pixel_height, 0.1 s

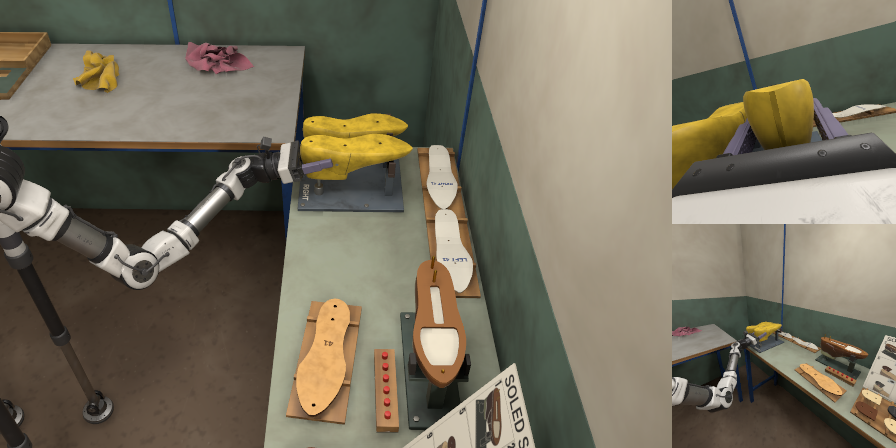R -18 910 1273, 96 -27 -2, -2 0 -100, 69. Base. Camera 1041, 0 67 74, 100 0 0

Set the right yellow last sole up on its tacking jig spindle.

R326155125500500503491
